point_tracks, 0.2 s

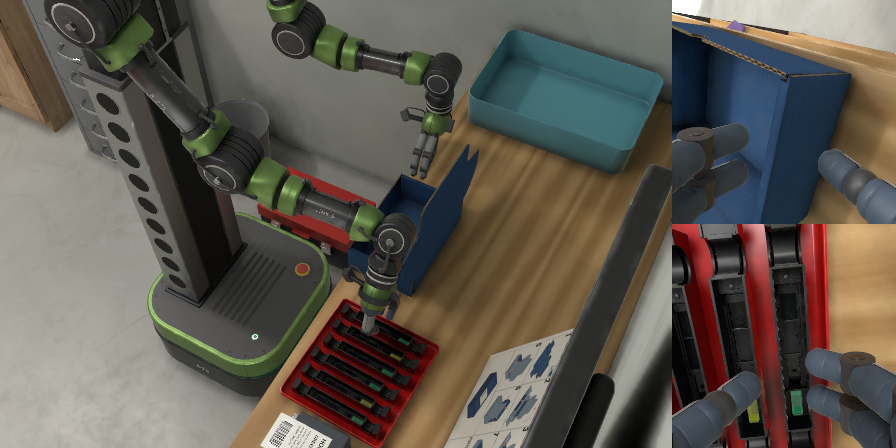R 91 199 1647, 8 56 82, 52 -72 45, 25, tips 0 -22 146, 12 21 147, -12 20 147. L 202 -126 1862, -25 95 20, 32 -11 94, 39, tips 0 29 145, 12 -28 146, -12 -28 147. Base. Camera 1522, -5 -59 -80
0: (377.1, 290.5, 1.549)
1: (373.6, 327.6, 1.637)
2: (384.4, 310.7, 1.657)
3: (0.000, -0.022, 0.146)
4: (0.012, 0.021, 0.147)
5: (-0.012, 0.020, 0.147)
10: (435.2, 119.5, 1.838)
11: (423.8, 168.7, 1.890)
12: (418.4, 169.9, 1.834)
13: (0.000, 0.029, 0.145)
14: (0.012, -0.028, 0.146)
15: (-0.012, -0.028, 0.147)
base: (0.000, 0.000, 0.000)

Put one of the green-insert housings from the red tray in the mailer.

0: (379.8, 294.0, 1.569)
1: (376.2, 330.5, 1.658)
2: (386.9, 313.7, 1.678)
3: (0.000, -0.022, 0.145)
4: (0.012, 0.021, 0.146)
5: (-0.012, 0.021, 0.147)
10: (434.7, 119.3, 1.839)
11: (423.6, 168.6, 1.890)
12: (418.1, 169.8, 1.834)
14: (0.012, -0.027, 0.146)
